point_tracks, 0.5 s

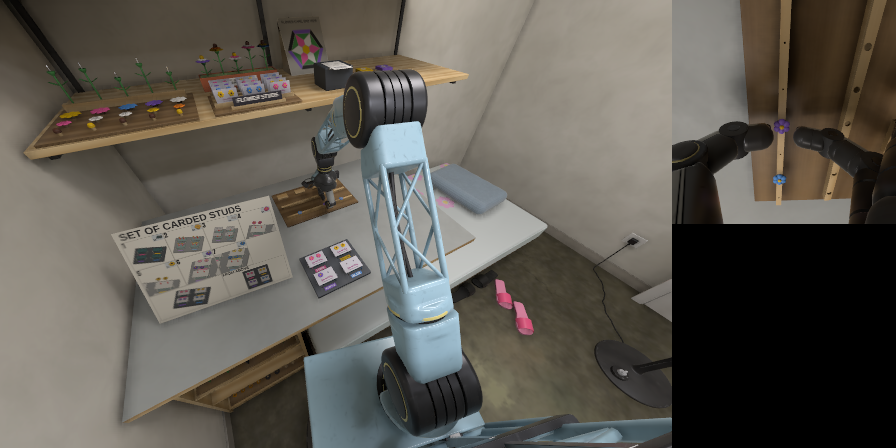R -51 -103 1035, -3 65 76, -46 -68 57, 19, tips 0 -23 158, 30 122 160, 0 20 160, -30 125 157. Base. Camera 1496, 0 -69 -72
0: (323.7, 180.1, 0.944)
1: (325.9, 203.4, 1.024)
2: (322.3, 198.2, 1.046)
3: (0.000, -0.023, 0.158)
4: (0.030, 0.122, 0.160)
5: (0.000, 0.020, 0.160)
6: (-0.030, 0.125, 0.157)
base: (0.000, 0.000, 0.000)

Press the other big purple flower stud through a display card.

0: (323.8, 181.8, 0.949)
1: (325.9, 204.9, 1.029)
2: (322.3, 199.6, 1.052)
4: (0.030, 0.126, 0.156)
